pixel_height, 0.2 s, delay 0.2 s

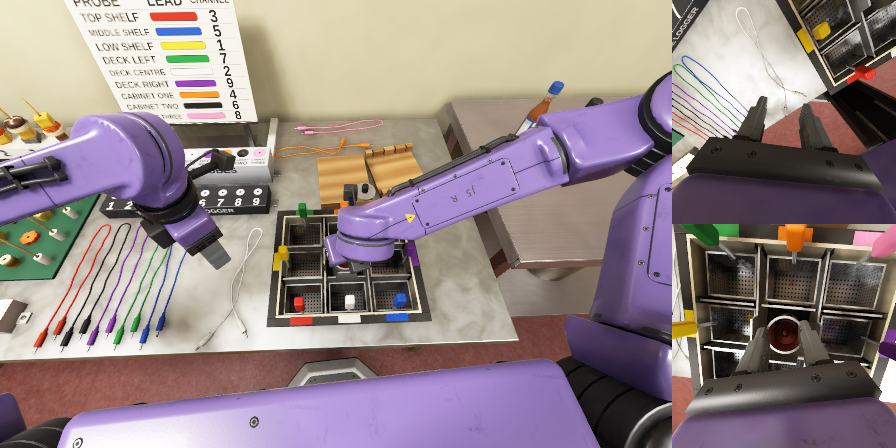R 20 513 255, -10 95 31, 95 0 30, 44. L -208 404 210, 0 100 0, 70 -1 -72, 46. Base. Head -6 57. Camera 621, 0 84 54, 100 0 0

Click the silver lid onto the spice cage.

R347241139498500499500 L210248217 B500500500 E500500
